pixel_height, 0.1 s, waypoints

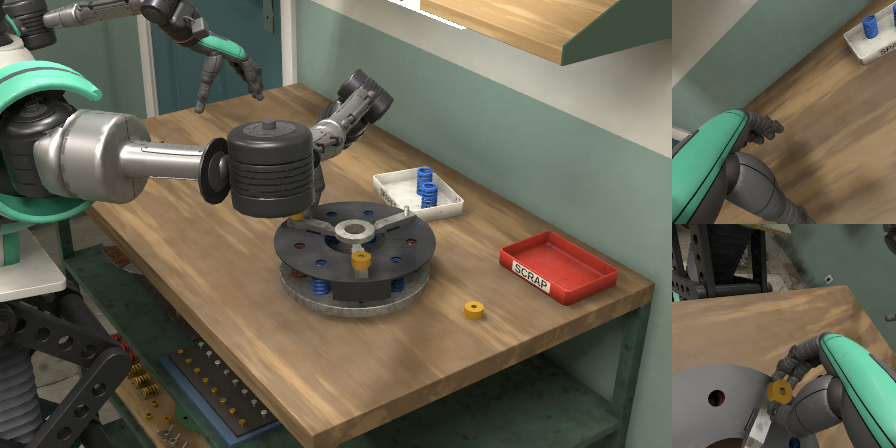R -60 703 1315, 0 100 0, -92 0 40, 18, tips 15 30 124, 24 63 125, 5 62 124, -10 42 56, -22 42 51. L -191 648 1624, 1 100 0, -84 0 -55, 96, tips 15 12 123, 21 -106 124, 4 -106 125, -13 -107 122, -28 -104 102. Base. Camera 796, 0 48 87, 100 0 0

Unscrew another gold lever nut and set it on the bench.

R296208094499385501486t502521493i498491498m500490496r501500500l501499501 L228099149500500501500 B500501500
